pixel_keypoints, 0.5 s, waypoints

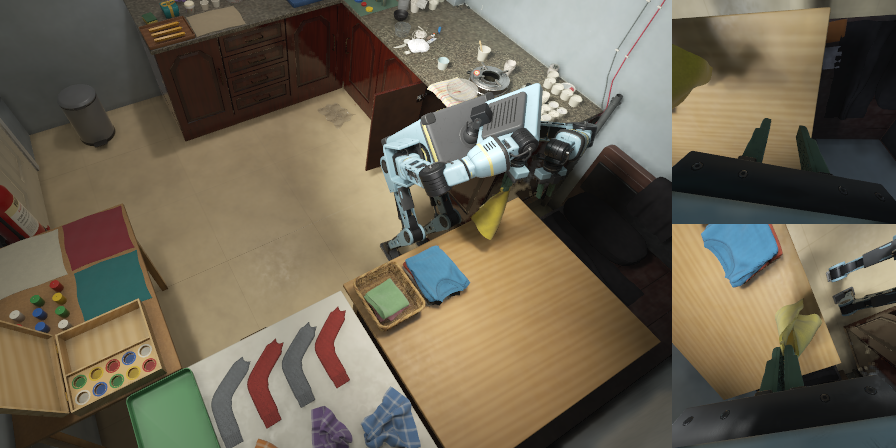R 624 -136 1593, 0 66 76, -26 -73 63, 4. L 855 -123 1779, 6 78 63, 97 -19 14, 36. Base. Camera 2361, 3 -56 -83

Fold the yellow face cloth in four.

R677430522667465527665461522 L716421508711456507701456511
